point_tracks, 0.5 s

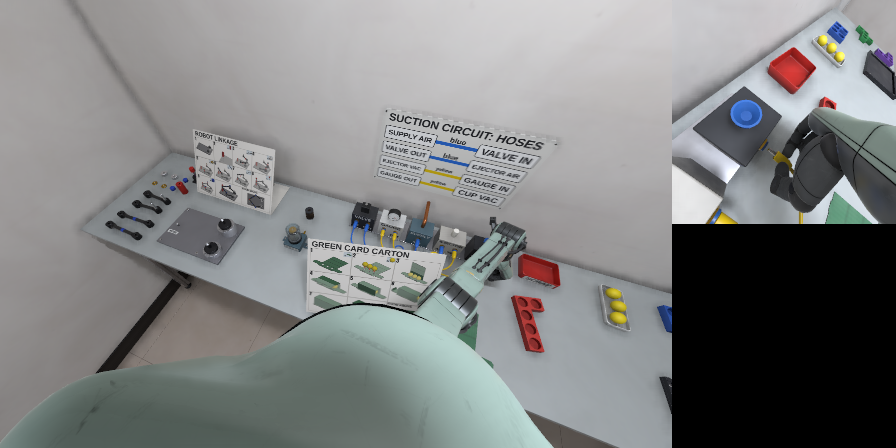R 543 174 924, -33 43 84, 89 44 12, 2, tips 24 41 129, 25 69 129, 8 54 75, -13 52 66. Base. Head 20 55. Camera 904, 0 -58 -82
0: (505.8, 258.7, 0.823)
1: (474.5, 267.3, 0.923)
2: (479.2, 269.6, 0.925)
3: (0.024, 0.041, 0.129)
4: (0.025, 0.069, 0.129)
5: (0.008, 0.054, 0.075)
6: (-0.013, 0.052, 0.066)
base: (0.000, 0.000, 0.000)
head: (0.353, 0.953)

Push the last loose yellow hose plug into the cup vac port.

0: (505.7, 256.7, 0.827)
1: (474.9, 265.8, 0.926)
2: (479.2, 267.9, 0.928)
3: (0.023, 0.049, 0.126)
4: (0.026, 0.058, 0.122)
6: (-0.013, 0.052, 0.067)
